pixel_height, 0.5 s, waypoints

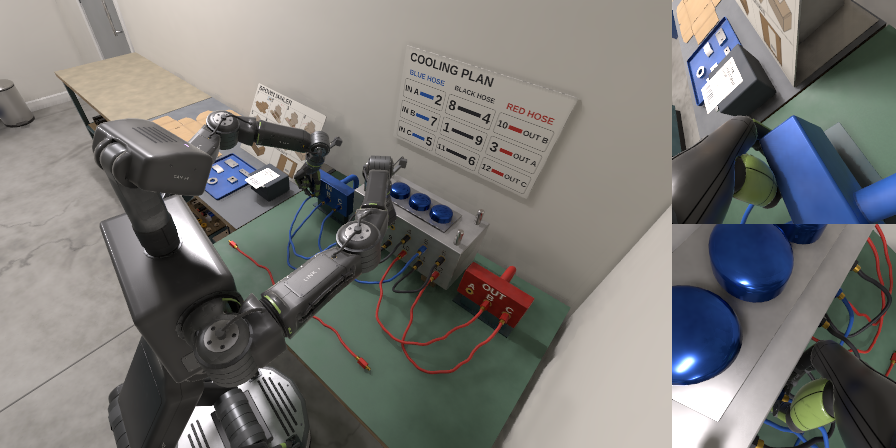R 136 778 813, -35 85 40, 60 53 -60, 9, tips 15 33 124, 20 58 126, 8 56 125, -10 42 56, -22 41 51. L -62 831 1011, 22 94 -27, 71 -34 -62, 9, tips 12 -35 124, 24 -60 126, 4 -58 125, -10 -43 56, -22 -42 51. Base. Camera 922, 1 70 71, 100 -2 0

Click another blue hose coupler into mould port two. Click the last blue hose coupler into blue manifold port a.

R373220144500500500520t500490500i504512500m498513500r500499507l501499507 L314191092500500500520t503511501i500490500m502488500r500502509l501503505 B500500500
